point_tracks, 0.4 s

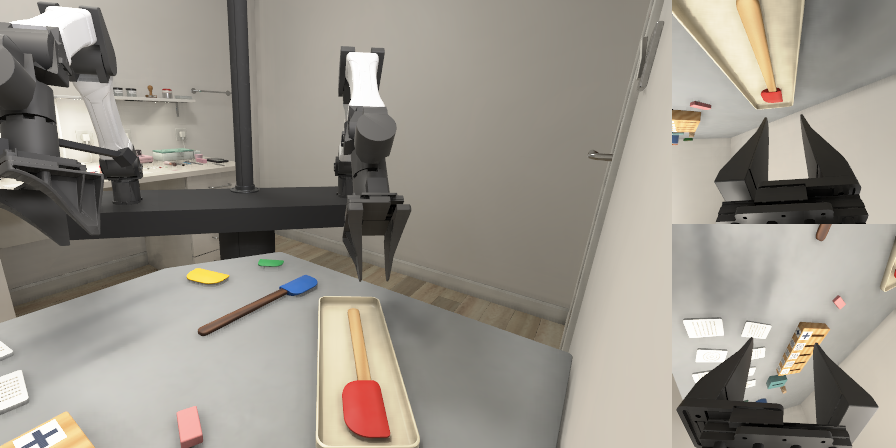R -352 11 490, 19 98 -11, 87 -22 -44, 72. L 57 75 547, 4 88 -48, 100 0 7, 38. Camera 346, 3 -95 -30
0: (68.2, 147.5, 0.503)
1: (59.7, 237.9, 0.511)
2: (96.8, 224.0, 0.470)
10: (366.5, 205.4, 0.605)
11: (391.6, 272.2, 0.549)
12: (353.6, 272.6, 0.545)

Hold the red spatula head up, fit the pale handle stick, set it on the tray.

10: (381.0, 180.8, 0.613)
11: (409.9, 243.6, 0.558)
12: (373.2, 244.6, 0.551)
